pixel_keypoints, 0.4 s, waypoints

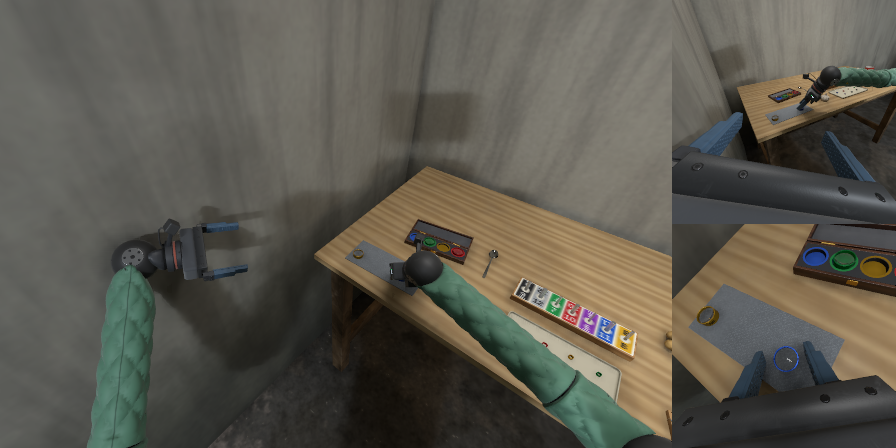R 205 147 963, -3 18 98, 100 -4 4, 53. L -236 55 753, 90 -11 42, 33 80 -50, 110. Camera 765, 0 -76 -65

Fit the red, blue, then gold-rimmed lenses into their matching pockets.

R576568503 L347543500406568500397500500
